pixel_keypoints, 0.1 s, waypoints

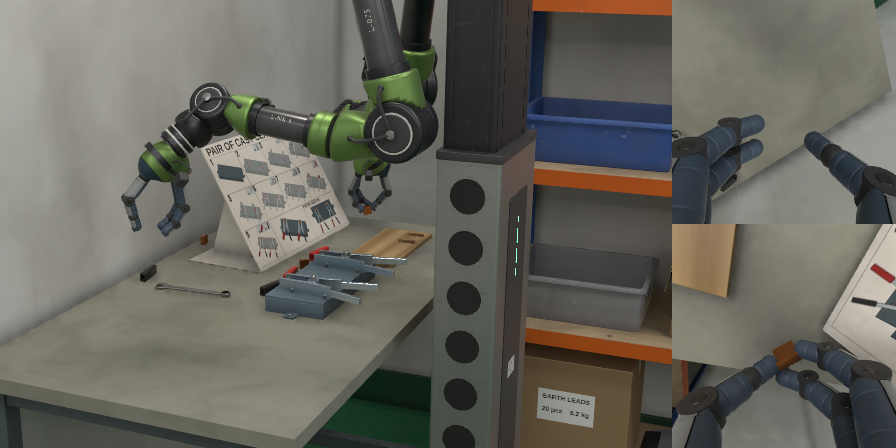R 81 -48 2654, -6 89 46, -100 -6 0, 4, tips 0 -12 144, 12 17 147, -12 0 143. L -329 -1 1894, -26 91 32, -86 -7 -51, 34, tips 0 26 146, 12 -25 147, -12 -25 147. Base. Camera 1549, 0 -96 -28

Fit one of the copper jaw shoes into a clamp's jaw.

R533396492533463492526463491t500509496i500486495m500499500 L329405500300497499331500501t500500500i500500500m500499500 B499500500
